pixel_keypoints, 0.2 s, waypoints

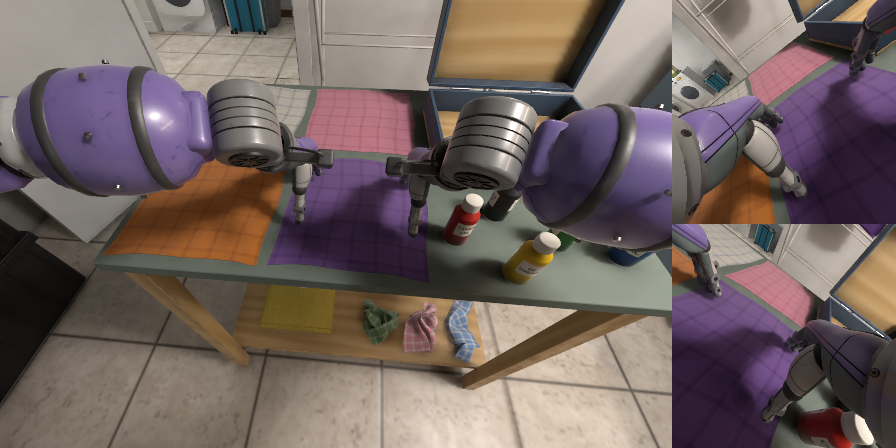R 127 -37 491, -5 62 78, 7 -78 62, 96, tips 15 -12 123, 21 106 124, 4 106 125, -13 107 121. L -50 -57 506, 5 63 78, -17 77 -61, 96, tips 15 12 123, 21 -106 124, 4 -107 126, -13 -107 122. Base. Head 5 52. Camera 393, 0 -62 -79

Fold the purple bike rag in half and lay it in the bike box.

R594381503t500500500i500500500m500500500r500500500 L460363502t500500500i500500500m500500500r500500500 B500500500 E501500
